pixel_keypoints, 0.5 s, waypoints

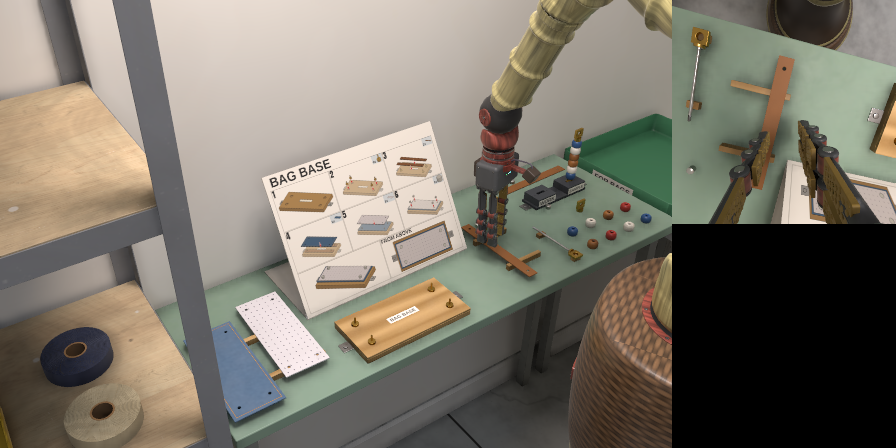R 343 15 1543, 7 84 53, -67 44 -61, 37. Base. Camera 975, -4 -82 -57

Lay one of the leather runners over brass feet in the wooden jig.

R666440510670503508651515516 B500499501
